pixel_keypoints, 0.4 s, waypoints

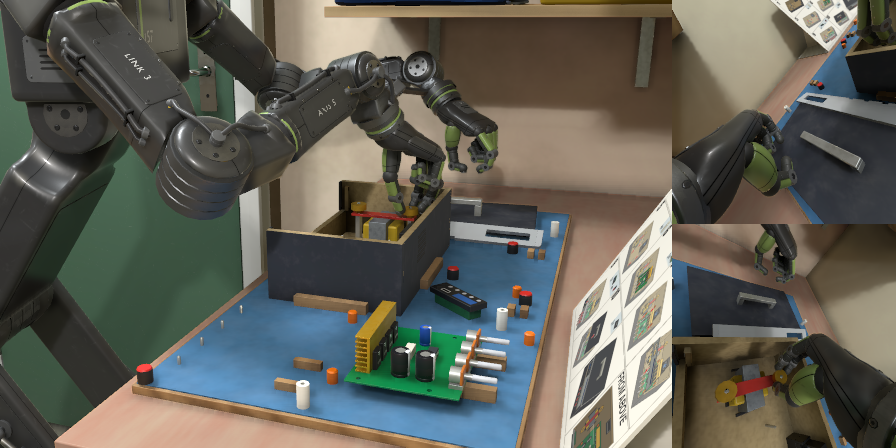R 111 -30 1123, 1 95 30, 87 -16 47, 16, tips 14 31 124, 24 61 126, 6 64 126, -10 41 57, -22 41 52. L 248 -89 1339, 12 98 16, -67 -4 74, 11, tips 18 -28 106, 18 -66 108, 6 -43 74, -10 -40 66, -22 -39 60. Base. Camera 390, -1 -96 -29

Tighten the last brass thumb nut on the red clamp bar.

R574354499564478486580466510t500492499i499512499m500508499r500498504l500500503 L629326500627425501643425498t500500500i500501500m500500500r500500500l500500500 B500500500
